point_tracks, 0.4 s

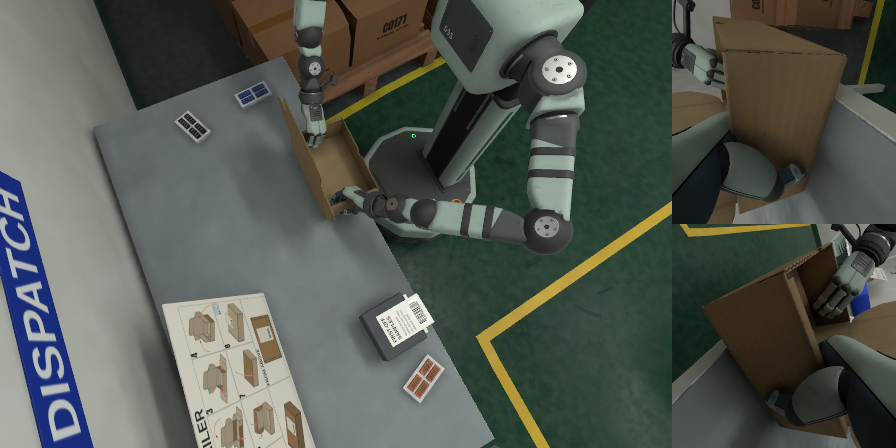R -70 -239 1074, -32 39 86, 38 89 -26, 4, tips 12 32 103, 14 48 103, 3 49 104, -10 49 102. L 14 -37 1015, -55 48 68, 44 86 -25, 3, tips 15 -33 103, 19 -48 104, 4 -49 103, -10 -50 102. Base. Camera 977, 3 -31 -95
0: (322.6, 110.9, 0.970)
1: (308.6, 134.9, 1.077)
2: (311.6, 141.8, 1.070)
3: (0.012, 0.032, 0.103)
4: (0.014, 0.048, 0.103)
5: (0.003, 0.049, 0.104)
6: (-0.010, 0.049, 0.102)
10: (367.7, 184.4, 0.933)
11: (342.2, 212.7, 1.012)
12: (338.4, 205.3, 1.018)
13: (0.015, -0.033, 0.103)
14: (0.019, -0.048, 0.104)
15: (0.004, -0.049, 0.103)
16: (-0.010, -0.050, 0.102)
base: (0.000, 0.000, 0.000)

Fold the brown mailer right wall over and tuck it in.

0: (331.9, 114.6, 1.001)
1: (307.6, 138.9, 1.087)
2: (310.0, 144.7, 1.082)
3: (0.015, 0.049, 0.096)
4: (0.017, 0.043, 0.102)
5: (0.003, 0.046, 0.103)
6: (-0.010, 0.046, 0.101)
10: (367.9, 186.1, 0.945)
11: (342.2, 213.5, 1.024)
12: (339.0, 207.1, 1.029)
13: (0.019, -0.066, 0.082)
14: (0.016, -0.029, 0.094)
15: (0.004, -0.043, 0.101)
16: (-0.010, -0.047, 0.100)
